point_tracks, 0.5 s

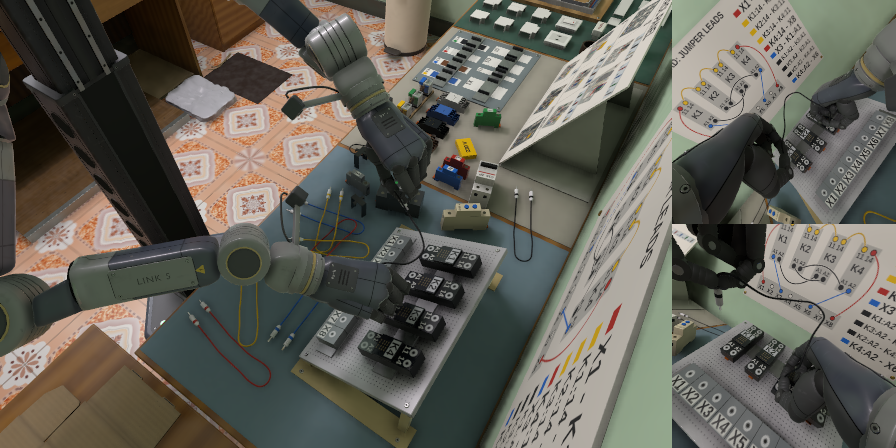R 83 109 690, 50 42 76, 84 -2 -55, 0, tips 18 40 105, 19 50 108, 7 44 67, -10 41 60, -21 40 54. L 98 -39 684, 25 73 64, -49 -47 73, 0, tips 18 -39 106, 19 -50 108, 7 -45 63, -10 -43 56, -22 -42 51. Base. Camera 734, -5 -59 -80
0: (351.9, 267.4, 0.599)
1: (383.5, 294.1, 0.695)
2: (395.3, 295.0, 0.684)
3: (0.018, 0.040, 0.105)
4: (0.019, 0.050, 0.108)
5: (0.007, 0.044, 0.067)
6: (-0.010, 0.041, 0.060)
7: (-0.021, 0.040, 0.054)
10: (385.1, 128.8, 0.607)
11: (395.7, 194.3, 0.691)
12: (403.6, 199.9, 0.676)
13: (0.018, -0.039, 0.106)
14: (0.019, -0.050, 0.108)
15: (0.007, -0.045, 0.063)
16: (-0.010, -0.043, 0.056)
17: (-0.022, -0.042, 0.051)
base: (0.000, 0.000, 0.000)

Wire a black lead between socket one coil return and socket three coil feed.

0: (349.8, 262.3, 0.593)
1: (381.8, 289.8, 0.690)
2: (393.9, 290.7, 0.678)
3: (0.020, 0.057, 0.096)
4: (0.023, 0.034, 0.096)
5: (0.007, 0.045, 0.063)
6: (-0.011, 0.043, 0.055)
7: (-0.021, 0.042, 0.051)
10: (385.3, 129.2, 0.607)
11: (395.8, 194.6, 0.691)
12: (403.7, 200.2, 0.677)
13: (0.019, -0.049, 0.101)
14: (0.021, -0.041, 0.101)
17: (-0.021, -0.042, 0.051)
